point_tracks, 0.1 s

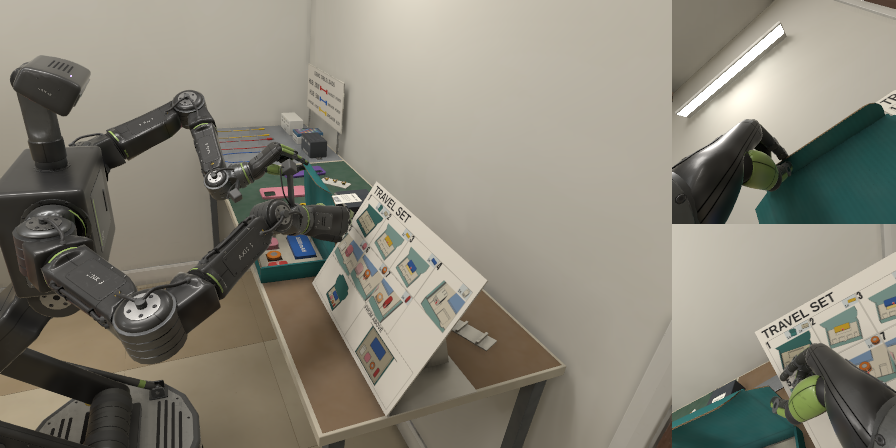R 0 -22 1074, 10 -4 99, 99 12 -9, 14, tips 15 26 125, 16 67 125, 6 43 75, -10 40 66, -21 39 60. L -88 -156 1231, 90 16 41, -32 87 37, 0, tips 15 -43 122, 16 -55 126, 6 -45 63, -10 -41 57, -22 -41 51. Base. Camera 680, 6 -88 -47
0: (329.4, 214.8, 0.955)
1: (327.8, 212.8, 1.075)
2: (342.5, 214.5, 1.072)
3: (0.015, 0.026, 0.125)
4: (0.016, 0.067, 0.125)
5: (0.006, 0.043, 0.075)
6: (-0.010, 0.040, 0.066)
7: (-0.021, 0.039, 0.060)
10: (257.7, 154.2, 1.182)
11: (300.6, 167.6, 1.235)
12: (302.8, 160.6, 1.227)
13: (0.015, -0.043, 0.122)
14: (0.016, -0.055, 0.126)
15: (0.006, -0.045, 0.063)
16: (-0.010, -0.041, 0.057)
17: (-0.022, -0.041, 0.051)
base: (0.000, 0.000, 0.000)

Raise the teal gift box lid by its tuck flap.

0: (329.6, 214.9, 0.955)
1: (328.1, 212.9, 1.075)
2: (342.6, 214.6, 1.072)
4: (0.015, 0.067, 0.125)
5: (0.006, 0.044, 0.074)
7: (-0.021, 0.038, 0.059)
10: (257.5, 166.6, 1.196)
11: (301.8, 173.4, 1.243)
12: (303.0, 166.3, 1.234)
13: (0.016, -0.048, 0.121)
14: (0.019, -0.039, 0.120)
16: (-0.011, -0.042, 0.056)
17: (-0.022, -0.042, 0.050)
